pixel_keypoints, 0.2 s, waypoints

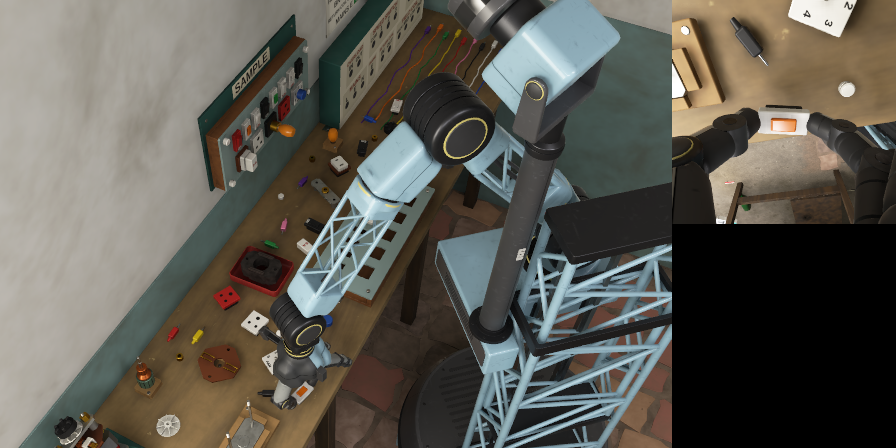R -72 350 1649, -1 64 77, 65 -58 49, 41, tips 0 -34 176, 30 111 168, 0 31 178, -30 112 167. Camera 2347, 1 -64 -77

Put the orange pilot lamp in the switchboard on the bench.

R469667503463724504475698502t500524492i500495503m500464485r500492505
